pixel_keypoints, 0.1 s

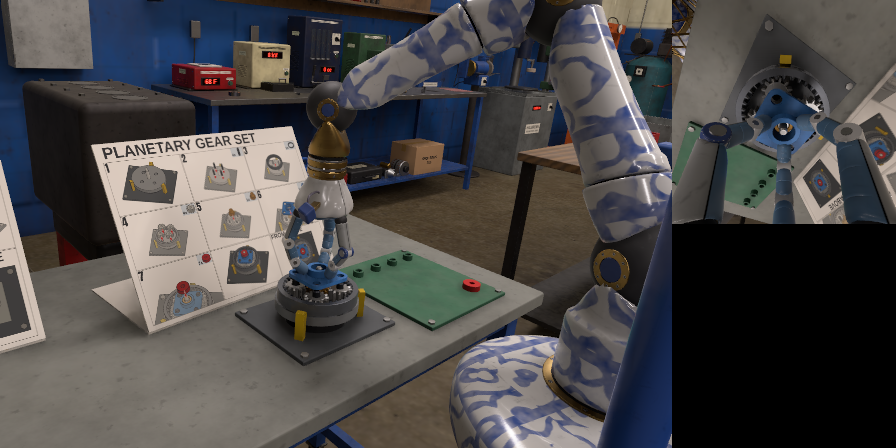R -27 66 867, -8 94 33, -71 -29 65, 32, tips 0 -24 146, 21 12 146, -20 12 146. Base. Camera 444, 7 -94 -33

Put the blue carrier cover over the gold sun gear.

R488460503489572508474560497t500515493i481488490m519490490 B500500500
